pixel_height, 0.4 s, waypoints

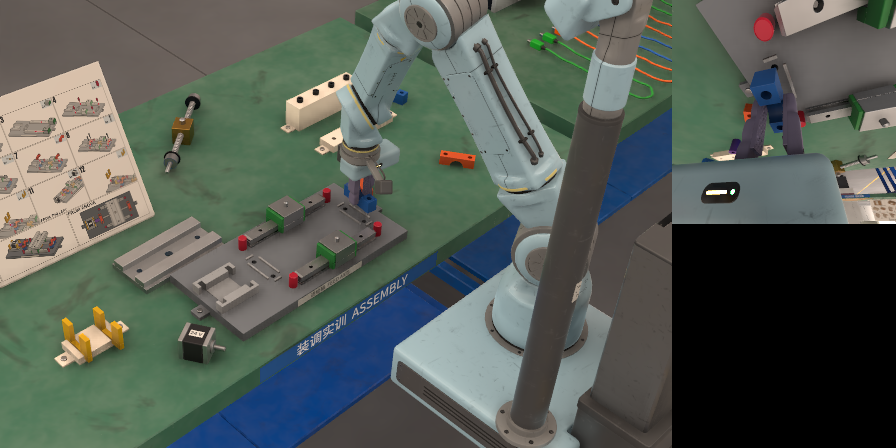R 88 1151 1490, -1 100 0, -79 -1 -62, 19. Base. Camera 1217, 3 63 77, 100 -4 0

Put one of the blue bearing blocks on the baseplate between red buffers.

R351204047500488500481 B500500500
